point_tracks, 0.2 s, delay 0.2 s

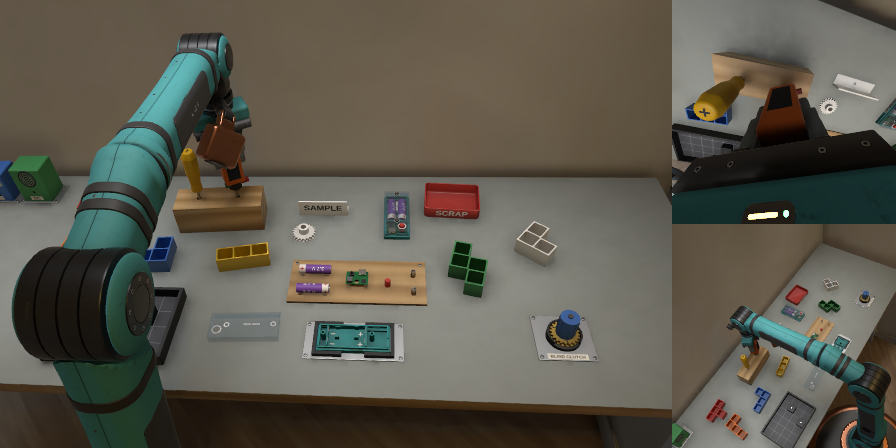R -221 -134 1151, 6 73 68, 91 -32 26, 42. Base. Camera 846, -5 -73 -68
0: (215.9, 107.0, 1.069)
1: (213.3, 162.1, 1.143)
2: (242.2, 153.3, 1.159)
base: (0.000, 0.000, 0.000)

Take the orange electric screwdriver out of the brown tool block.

0: (216.9, 106.9, 1.070)
1: (215.6, 160.0, 1.148)
2: (240.8, 155.5, 1.155)
